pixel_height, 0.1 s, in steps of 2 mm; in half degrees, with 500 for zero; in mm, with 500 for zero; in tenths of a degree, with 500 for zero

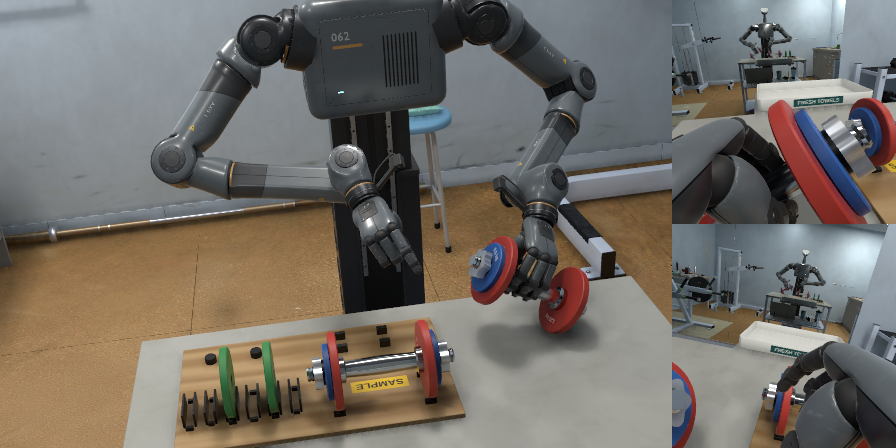R 64 760 1300, 48 84 -25, -7 -25 -97, 42, tips 17 7 124, 27 86 125, 6 43 75, -13 40 67. L 243 831 1309, -55 79 -27, -24 16 96, 3, tips 15 -36 121, 24 -56 123, 6 -55 122, -14 -62 120. Base. Camera 1775, -4 46 89, 100 9 0

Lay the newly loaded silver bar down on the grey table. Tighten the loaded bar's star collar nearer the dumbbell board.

R408276493495502502501t500499500i500500500m500500500r500500500 L508286471500500490497t504479492i498515494m500503498r500502499 B500500500
